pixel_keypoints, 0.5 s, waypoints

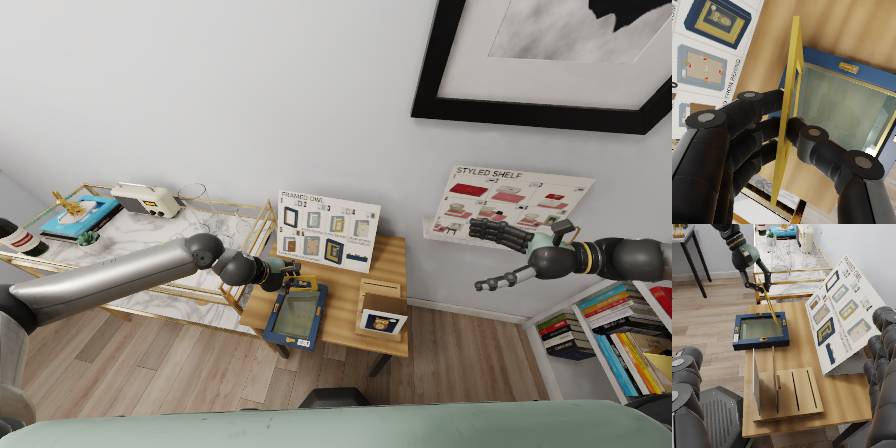R 315 66 493, -90 2 44, 27 -77 58, 126, tips 0 -75 145, 23 74 147, 0 74 147, -23 74 147. L -143 169 707, 32 30 90, 9 93 -35, 0, tips 0 9 144, 23 -7 146, 0 -7 147, -23 -7 146. Base. Camera 842, 0 -66 -75

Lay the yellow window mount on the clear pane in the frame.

R714547499646589499639505499 L435577537456587531456577531t500476486i500514494m500515493r500513494 B500500500
